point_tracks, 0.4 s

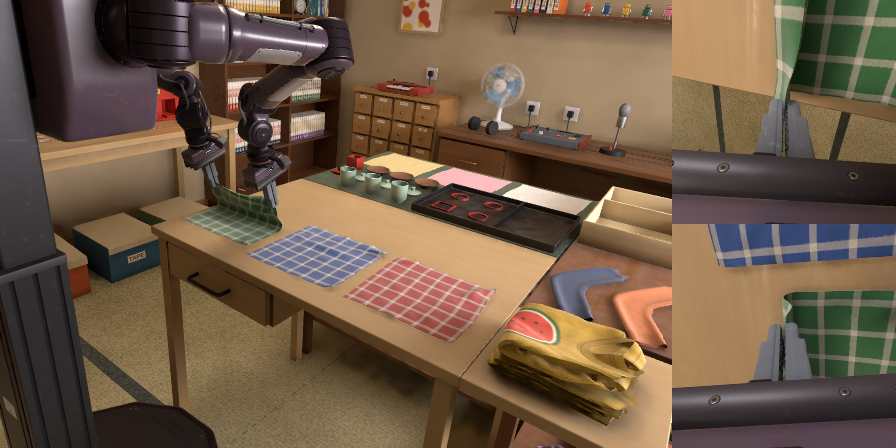R -168 -60 1294, 12 79 60, -59 54 -60, 3. L -355 -122 1410, 12 79 60, -60 54 -59, 3. Base. Camera 1332, 6 -92 -39
0: (262.0, 161.3, 1.222)
1: (274.4, 198.4, 1.300)
2: (268.8, 202.7, 1.287)
10: (200.2, 144.0, 1.338)
11: (209.3, 182.8, 1.403)
12: (215.1, 179.0, 1.416)
base: (0.000, 0.000, 0.000)

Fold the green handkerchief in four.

0: (249.9, 175.7, 1.203)
1: (267.3, 208.4, 1.289)
2: (262.5, 213.3, 1.279)
10: (188.4, 157.1, 1.319)
11: (203.2, 192.5, 1.395)
12: (208.1, 188.2, 1.405)
